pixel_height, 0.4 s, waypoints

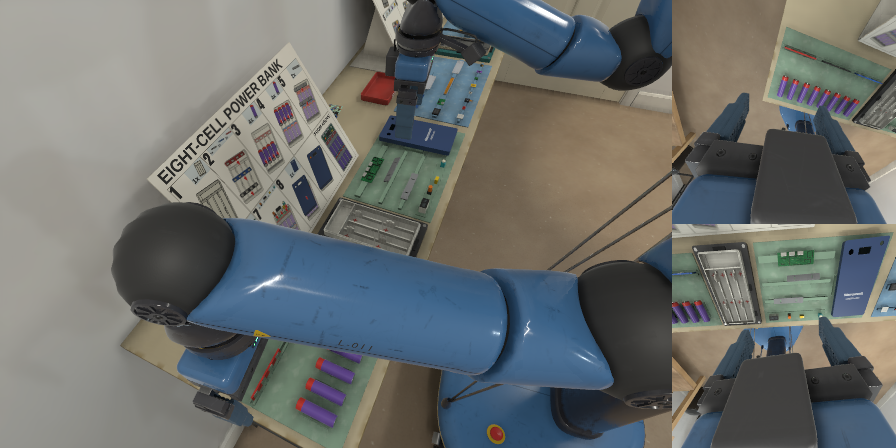R 107 418 569, 0 100 0, 31 0 95, 94. L -114 418 125, -1 100 0, 31 0 95, 94. Base. Camera 626, -5 79 61, 100 7 0

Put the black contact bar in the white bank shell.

R406114205500500499500 L254365205500500499500 B547517446
